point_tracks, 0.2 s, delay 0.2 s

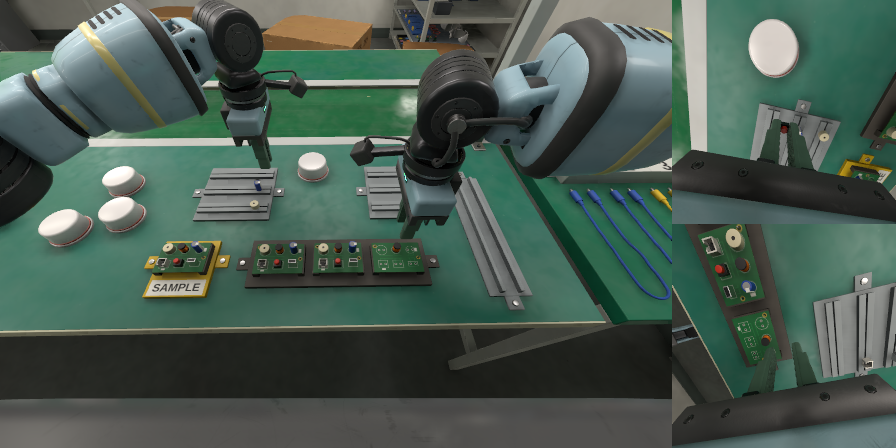R 116 1 415, 0 59 81, -1 -81 59, 23. L -143 -130 502, 0 58 82, 3 82 -58, 11. Base. Head 0 54. Camera 400, 0 -58 -81
0: (426.1, 168.3, 0.318)
1: (407.2, 234.3, 0.402)
2: (402.6, 213.2, 0.427)
10: (246.7, 99.9, 0.404)
11: (263.1, 163.6, 0.493)
12: (265.2, 153.3, 0.511)
base: (0.000, 0.000, 0.000)
head: (-0.001, 0.948)

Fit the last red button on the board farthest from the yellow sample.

0: (444.7, 128.9, 0.366)
1: (424.4, 195.1, 0.451)
2: (419.3, 178.3, 0.476)
10: (286.1, 117.3, 0.364)
11: (296.1, 182.7, 0.454)
12: (297.1, 171.9, 0.470)
